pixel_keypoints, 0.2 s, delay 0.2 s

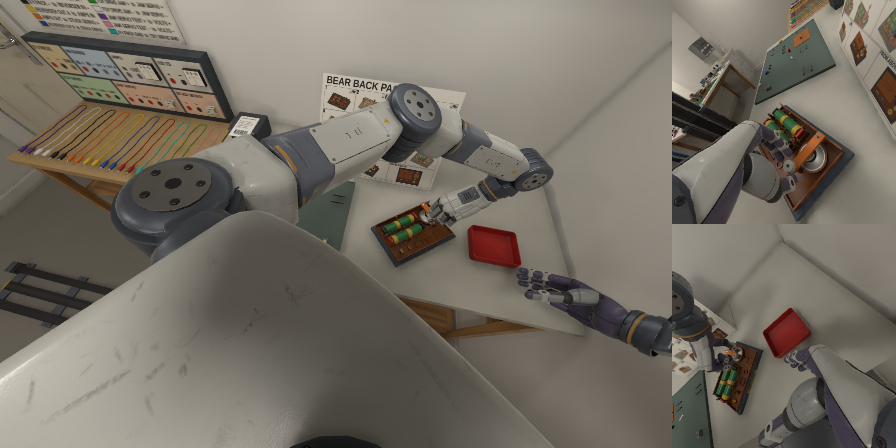R 418 129 487, -83 -13 54, 56 -20 81, 96, tips 15 -12 123, 21 106 124, 4 106 125, -13 107 122, -28 104 102. L 307 -19 655, 0 49 87, 99 -15 8, 24, tips 15 -27 124, 24 -66 126, 6 -67 126, -10 -40 62, -21 -39 58. Base. Head 47 60. Camera 633, 0 -49 -87

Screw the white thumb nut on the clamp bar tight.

Rt500500500i500500500r500500500l500500500 L622451499606479513599498486t500500499i500499499m500500500r500500503l500500501 B500500500
